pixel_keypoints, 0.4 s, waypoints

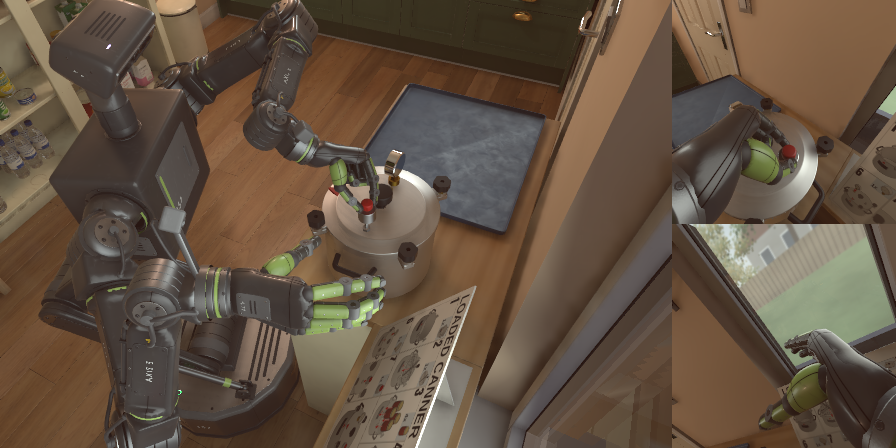R 8 48 595, 77 -33 55, 64 41 -65, 96, tips 15 -12 123, 21 106 124, 4 106 125, -13 107 122, -28 104 102. L 55 -41 878, 40 88 27, -83 47 -31, 8, tips 15 -30 124, 15 -61 125, 6 -45 63, -10 -43 56, -22 -41 51. Base. Camera 898, -4 -64 -77

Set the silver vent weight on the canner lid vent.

R423617500477526500538591500i500500500r500500500 L502382508525474510534467507t502480493i504519493m500500500r500500500l501501501 B500500500
